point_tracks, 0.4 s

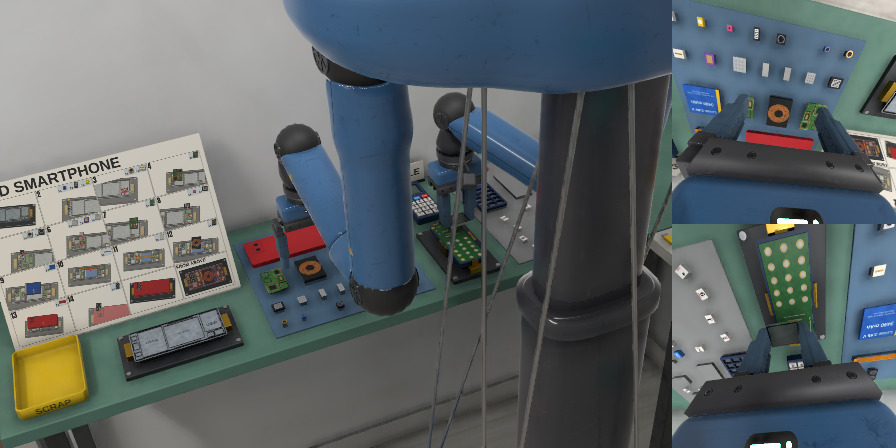R 235 -17 1650, 10 82 57, -94 27 -22, 41. L -44 51 1554, 9 82 57, -94 26 -23, 94. Base. Camera 1006, -9 -82 -57
0: (454.5, 161.5, 1.581)
1: (470.0, 210.2, 1.656)
2: (441.7, 218.6, 1.643)
10: (303.5, 196.2, 1.485)
11: (281.3, 259.5, 1.541)
12: (340.1, 242.5, 1.567)
base: (0.000, 0.000, 0.000)

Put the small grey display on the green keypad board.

0: (446.2, 169.2, 1.586)
1: (452.5, 220.3, 1.657)
2: (442.5, 223.2, 1.652)
10: (303.8, 196.0, 1.485)
11: (281.5, 259.4, 1.540)
12: (340.3, 242.4, 1.566)
